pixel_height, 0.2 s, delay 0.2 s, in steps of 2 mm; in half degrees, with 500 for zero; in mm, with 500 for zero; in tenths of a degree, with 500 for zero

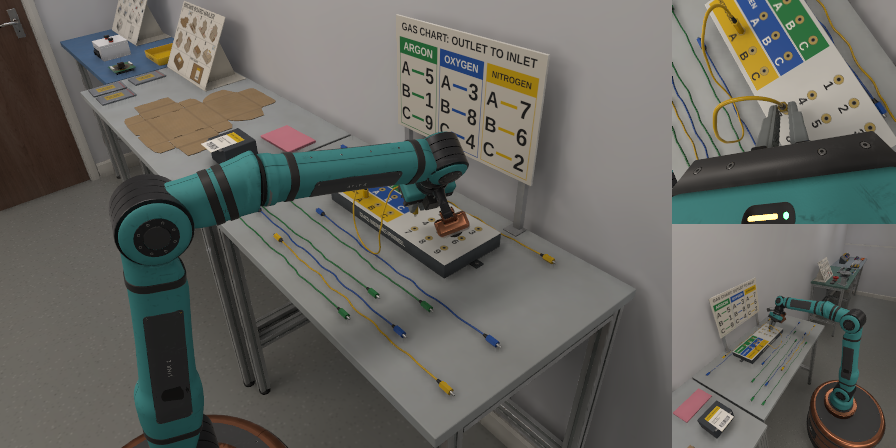R 126 725 1083, -16 83 53, 96 0 28, 13. Base. Camera 1717, -5 57 82, 100 8 0

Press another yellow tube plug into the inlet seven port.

R416212485503503501487 B500500500
